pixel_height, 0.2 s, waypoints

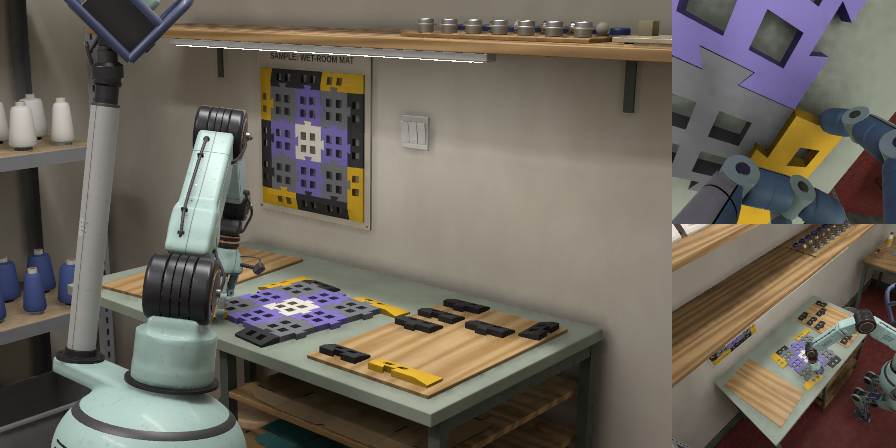R -279 727 2217, -15 98 -11, -74 -19 -65, 54, tips 0 29 103, 34 18 147, -34 17 148. Base. Camera 749, 0 23 97, 100 0 0

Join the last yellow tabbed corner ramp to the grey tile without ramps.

R216311016500500500485t500500498i480498495m522497495 B500500500
